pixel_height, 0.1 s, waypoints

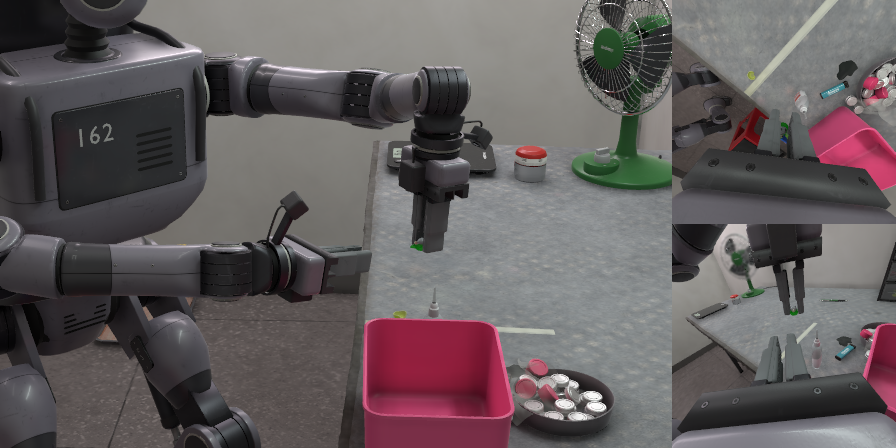R 36 603 1357, 77 18 61, 62 0 -79, 11. L 133 593 1402, -4 100 -2, 51 1 -86, 15. Camera 754, 1 38 93, 100 -1 0

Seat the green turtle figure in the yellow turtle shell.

R377263144508516488500 L423239161500500500498
